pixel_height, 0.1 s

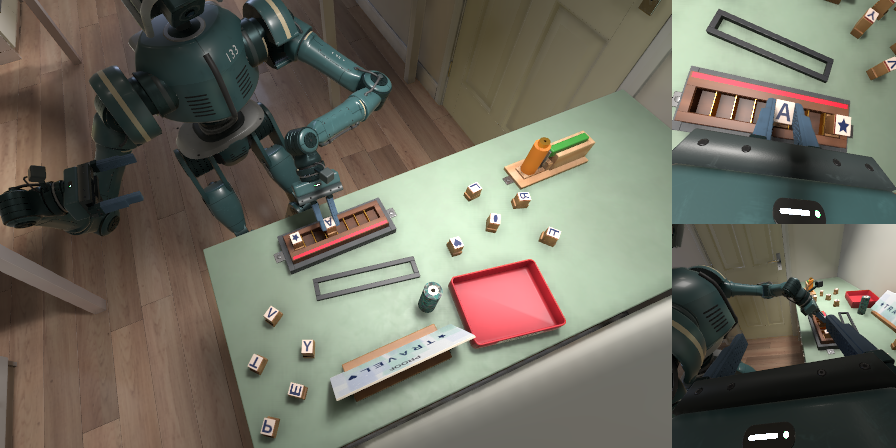R -464 605 470, 91 12 40, 42 -10 -90, 110. L -70 807 462, 25 75 -61, -93 0 -38, 24. Base. Camera 884, -6 87 49, 100 7 0

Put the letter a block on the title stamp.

R131177279 L328223072500499500495
